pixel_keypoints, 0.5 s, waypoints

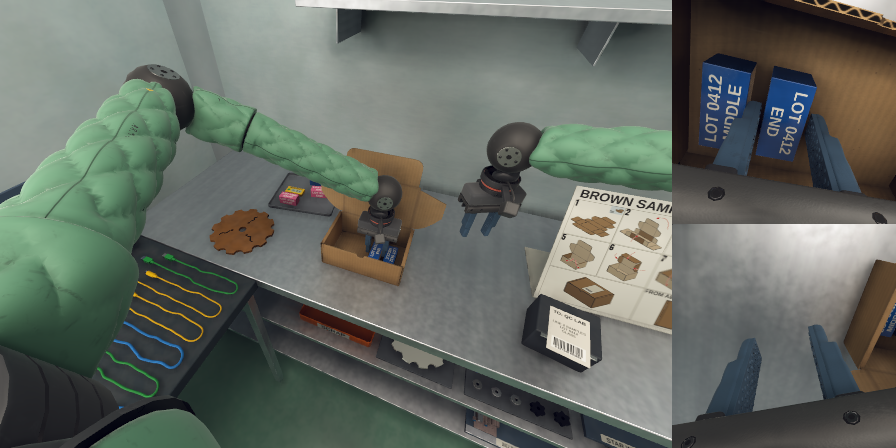R 322 14 647, 0 73 69, -100 4 -4, 40. L 119 76 829, 1 73 68, -93 -25 27, 37. Base. Camera 660, 0 -73 -69

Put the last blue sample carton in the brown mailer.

R657445499650507499625508499 L540451420526500428546507429 B500500500
